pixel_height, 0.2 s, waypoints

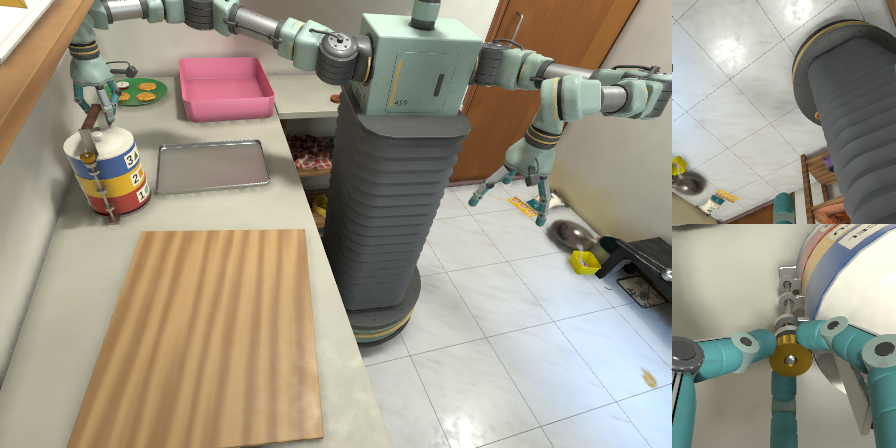R -547 525 897, 0 100 0, -36 0 -93, 21, tips 0 -14 143, 18 7 145, -19 11 146. L 438 495 639, 0 100 0, -98 0 -18, 142, tips 0 82 147, 71 -41 147, -71 -41 147. Base. Camera 732, 7 69 72, 99 -10 0

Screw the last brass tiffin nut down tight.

R106113208500493500486t500501500i493498498m508496497 L506199237500500500500 B500500500
